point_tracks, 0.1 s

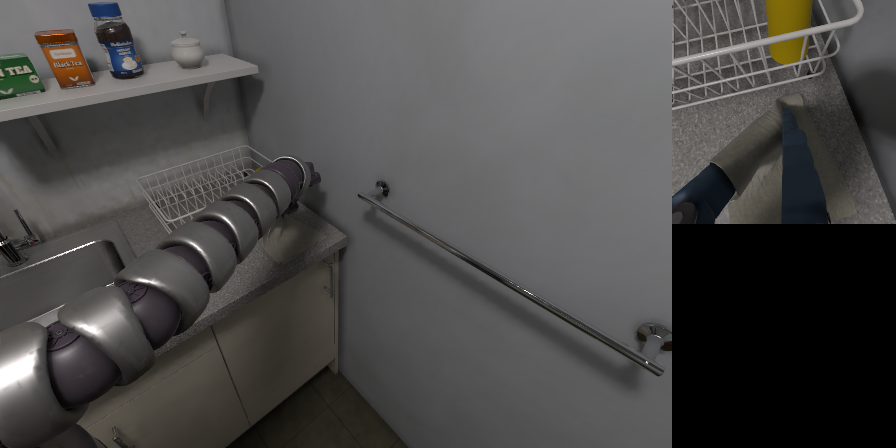R -190 -29 1093, -30 32 90, 82 -40 41, 2. Camera 1594, 0 -79 -61
0: (283.1, 200.4, 0.985)
1: (274.6, 215.4, 1.089)
2: (280.4, 212.9, 1.098)

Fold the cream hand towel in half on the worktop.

0: (285.5, 200.2, 0.988)
1: (275.8, 215.9, 1.090)
2: (281.2, 213.6, 1.099)
